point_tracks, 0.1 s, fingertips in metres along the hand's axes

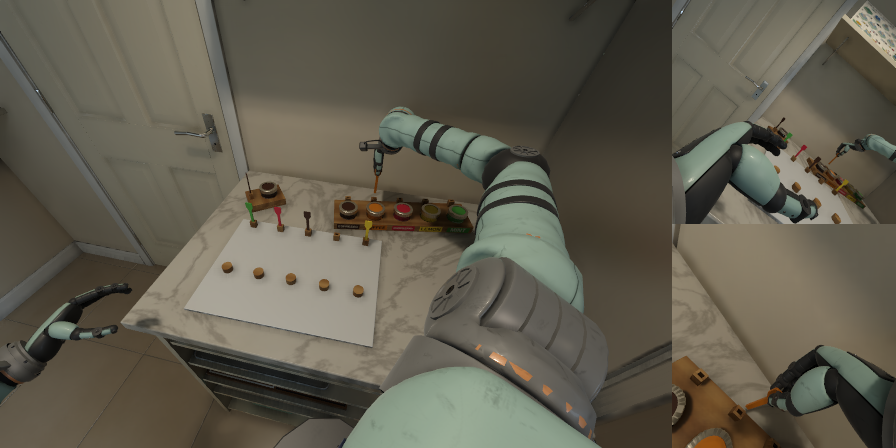R 127 -163 823, -4 74 67, 1 -67 74, 0, tips 13 33 105, 18 44 105, 4 43 103. L -382 146 470, 95 -16 27, 30 65 -69, 68, tips 13 1 104, 18 -80 106, 3 -80 105. Base. Head -48 41. Camera 587, 3 -73 -68
0: (382.8, 131.5, 0.742)
1: (377.1, 171.3, 0.816)
2: (376.4, 167.8, 0.831)
3 thumb: (0.013, 0.033, 0.105)
4 index: (0.018, 0.044, 0.105)
5 middle: (0.004, 0.043, 0.103)
10: (29.1, 324.7, 0.438)
11: (108.3, 330.5, 0.439)
12: (121.6, 286.2, 0.500)
13 thumb: (0.013, 0.001, 0.104)
14 index: (0.018, -0.080, 0.106)
15 middle: (0.003, -0.080, 0.105)
base: (0.000, 0.000, 0.000)
head: (-0.835, 0.714)

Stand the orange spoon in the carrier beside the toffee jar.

0: (382.8, 134.1, 0.749)
1: (377.0, 173.8, 0.820)
2: (376.1, 170.5, 0.835)
3 thumb: (0.014, 0.046, 0.100)
4 index: (0.017, 0.036, 0.101)
5 middle: (0.004, 0.038, 0.101)
10: (29.0, 324.8, 0.438)
11: (108.2, 330.7, 0.439)
12: (121.6, 286.2, 0.500)
13 thumb: (0.012, 0.002, 0.104)
14 index: (0.018, -0.079, 0.106)
15 middle: (0.004, -0.080, 0.105)
